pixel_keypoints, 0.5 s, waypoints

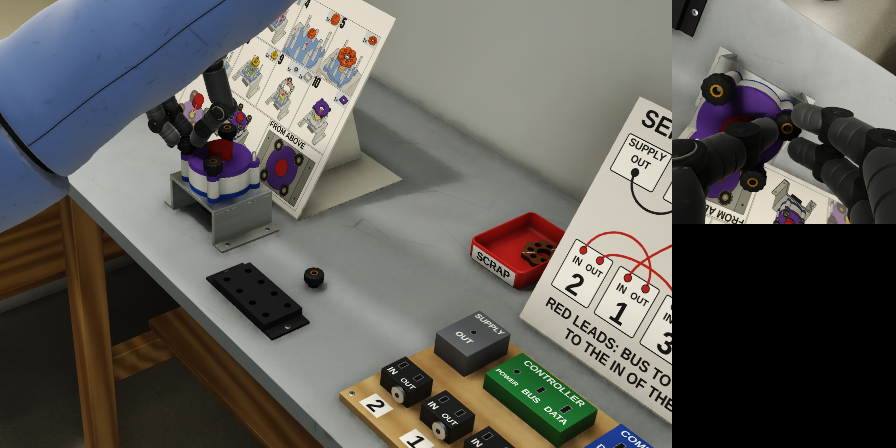R -193 -123 1405, -5 82 57, -90 -28 32, 8, tips 0 -16 177, 15 15 178, -15 14 178. Camera 832, 5 -82 -56

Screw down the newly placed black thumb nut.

R349234499354366497349355501t500505498i500495498m500495498
